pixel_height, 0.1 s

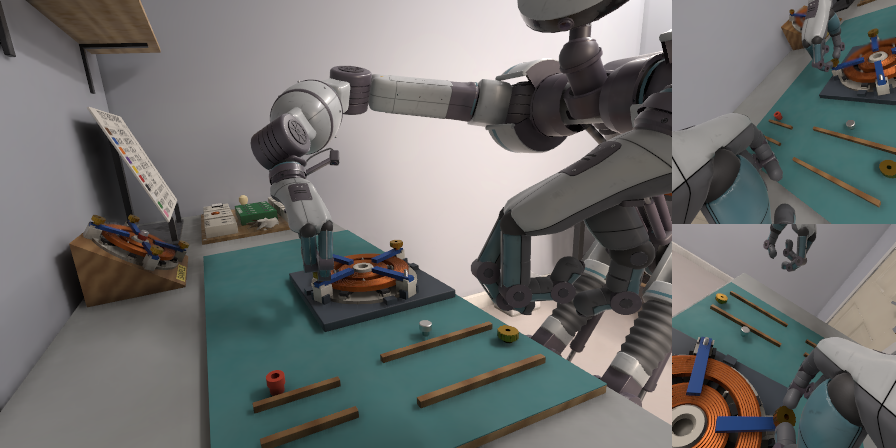R -52 240 599, 1 100 2, 25 2 -97, 8, tips 24 38 133, 26 77 135, 9 55 80. L 187 186 316, 0 100 0, 98 0 -20, 17, tips 24 -32 133, 26 -84 135, 9 -54 93. Base. Camera 313, -2 25 97, 100 9 0

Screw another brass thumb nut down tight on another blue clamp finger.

R318276070499535501492t501508497i501492496m500500499 L555316125500500500499t500500500i500500500m500500499 B500500500
